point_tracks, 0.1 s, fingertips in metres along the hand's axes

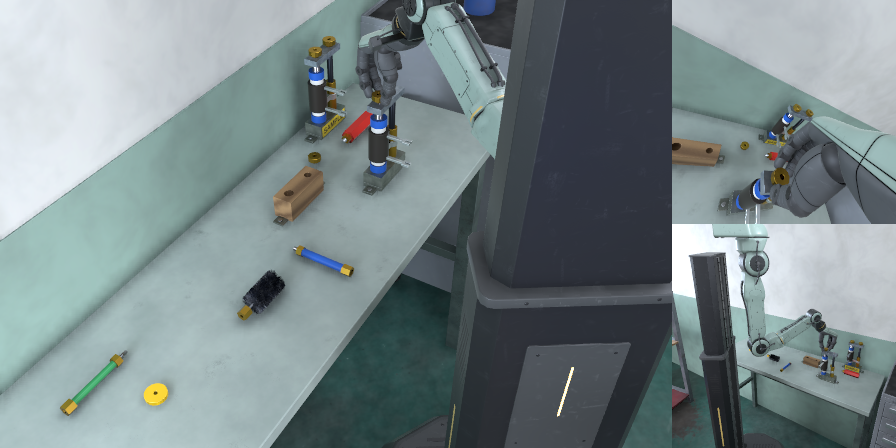R 84 -259 1392, 3 75 66, -48 -56 67, 21, tips 19 34 148, 31 74 150, 7 74 149, -14 50 69. Base. Camera 952, -3 -75 -66
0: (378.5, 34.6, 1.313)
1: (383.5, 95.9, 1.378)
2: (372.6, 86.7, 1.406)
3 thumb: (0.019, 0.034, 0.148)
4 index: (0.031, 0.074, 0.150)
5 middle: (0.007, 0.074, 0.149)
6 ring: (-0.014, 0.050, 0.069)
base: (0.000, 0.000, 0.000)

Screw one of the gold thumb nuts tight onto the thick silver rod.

0: (378.0, 34.9, 1.312)
1: (379.5, 94.7, 1.382)
2: (375.9, 88.1, 1.401)
3 thumb: (0.021, 0.050, 0.144)
4 index: (0.029, 0.066, 0.147)
5 middle: (0.007, 0.067, 0.146)
6 ring: (-0.014, 0.051, 0.068)
